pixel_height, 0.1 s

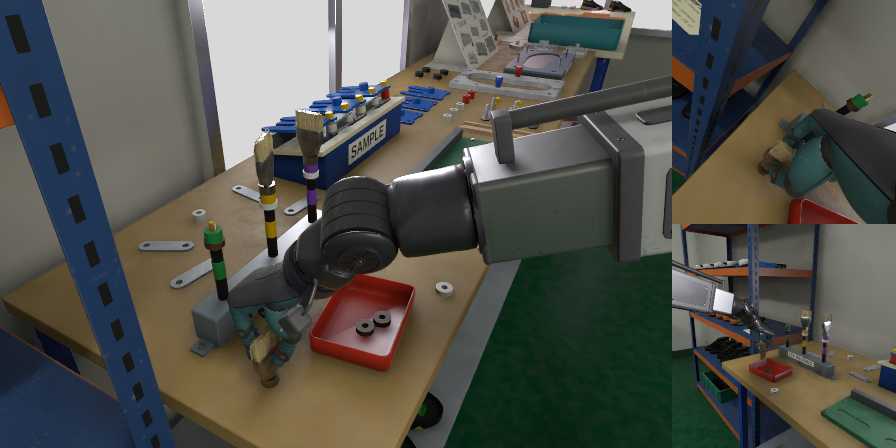R -85 430 404, 0 100 -1, -87 0 49, 15, tips 16 30 121, 23 60 122, 7 60 123, -8 28 65, -17 31 57. Camera 480, 0 53 85, 100 0 0

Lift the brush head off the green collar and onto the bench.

R265349050500500500506t500496500i500506501m500506500r500500501l500500502
